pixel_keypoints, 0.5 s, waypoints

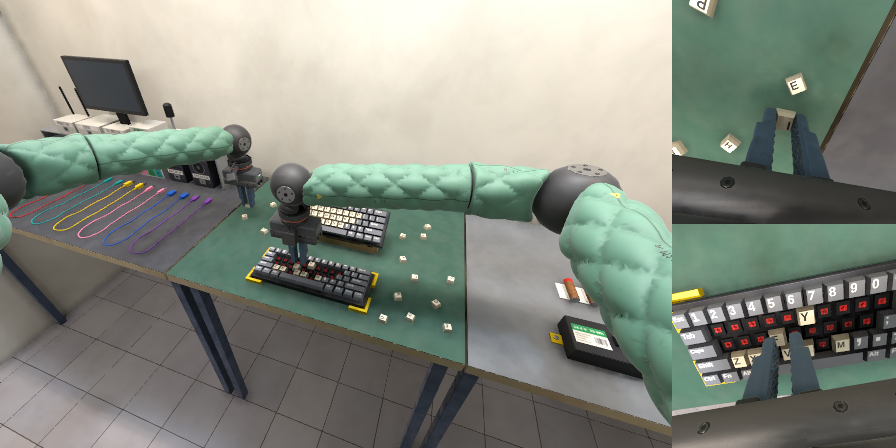R -92 84 731, 0 80 61, 96 18 -22, 12. L -286 -71 959, 0 80 60, -97 -16 20, 16. Camera 567, 0 -80 -60

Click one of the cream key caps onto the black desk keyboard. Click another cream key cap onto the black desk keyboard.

R524488476512550466530545489 L439435337441489349447492351
